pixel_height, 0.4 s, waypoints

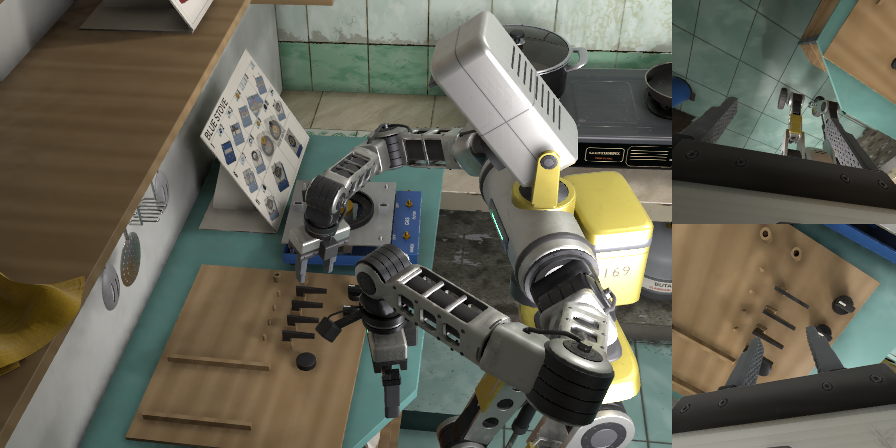R -101 1200 1417, -16 98 12, 84 7 54, 54. L 25 1017 947, 0 100 0, -11 0 99, 110. Base. Camera 1338, -3 61 79, 100 5 0

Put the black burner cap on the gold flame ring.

R304307126490512491500 L385378321 B500500500
